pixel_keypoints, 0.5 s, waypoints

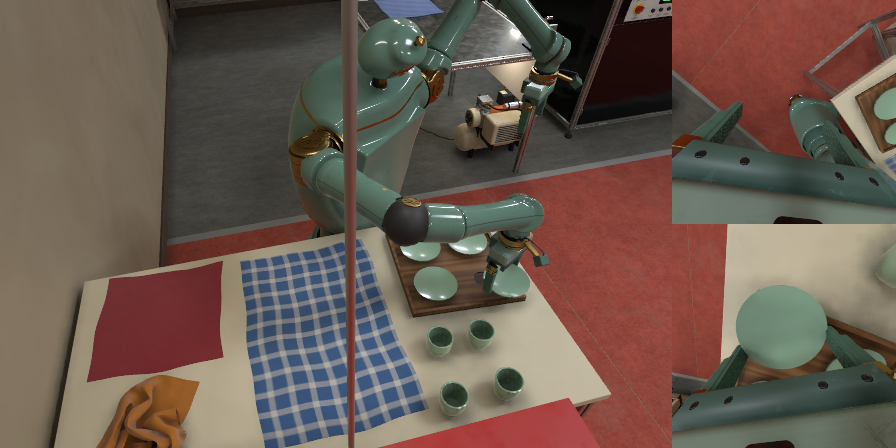R 409 125 1174, 3 72 70, -73 49 -47, 106. L 563 -303 1372, 3 72 69, -64 54 -55, 110. Base. Camera 1774, -2 -72 -69

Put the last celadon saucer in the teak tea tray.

R658514527661546522634582527 L703285500 B500500500
